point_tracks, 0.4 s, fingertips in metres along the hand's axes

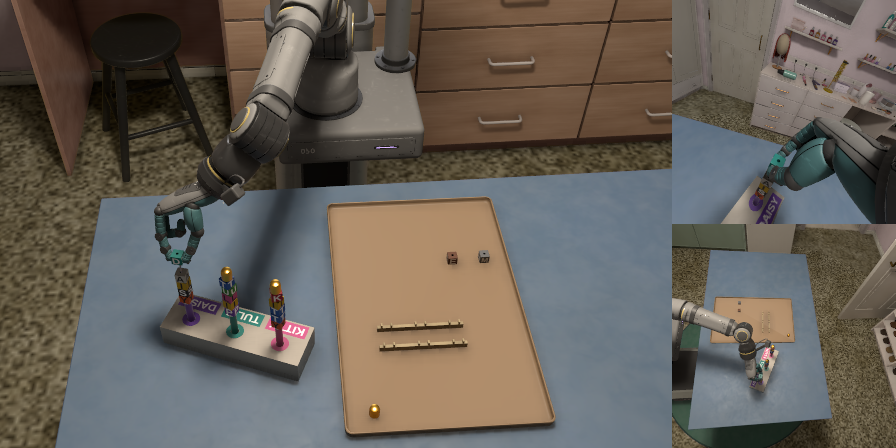R -225 43 1116, -9 93 35, -98 -15 14, 5, tips 13 26 104, 13 50 106, 5 38 54. Base. Camera 1852, 0 -70 -71
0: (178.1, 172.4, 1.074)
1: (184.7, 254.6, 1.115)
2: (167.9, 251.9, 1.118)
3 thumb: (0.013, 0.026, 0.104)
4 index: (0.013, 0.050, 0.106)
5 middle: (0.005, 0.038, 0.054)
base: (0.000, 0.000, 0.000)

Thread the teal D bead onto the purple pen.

0: (181.1, 185.8, 1.091)
1: (185.8, 266.0, 1.132)
2: (172.6, 263.9, 1.135)
3 thumb: (0.014, 0.033, 0.102)
4 index: (0.014, 0.043, 0.104)
5 middle: (0.005, 0.038, 0.055)
